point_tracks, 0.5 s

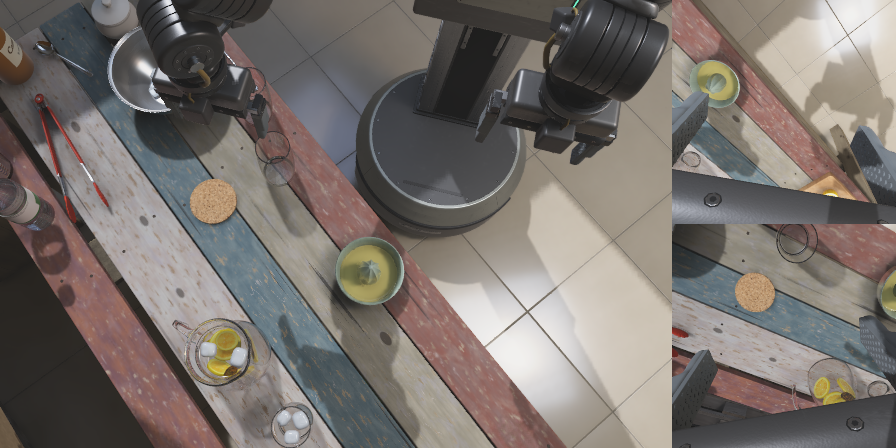R -160 -146 785, 0 26 97, 97 24 -6, 110. L 242 -101 705, 0 26 97, 97 24 -6, 110. Camera 1073, 0 -26 -97
0: (199.6, 73.4, 0.669)
1: (175.1, 107.0, 0.789)
2: (264.5, 128.4, 0.781)
10: (567.4, 96.3, 0.589)
11: (580.9, 153.9, 0.701)
12: (477.7, 129.7, 0.709)

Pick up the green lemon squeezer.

0: (208.2, 93.2, 0.718)
1: (183.9, 121.9, 0.838)
2: (268.1, 142.3, 0.830)
10: (549.5, 117.8, 0.638)
11: (564.8, 168.4, 0.750)
12: (468.5, 145.6, 0.758)
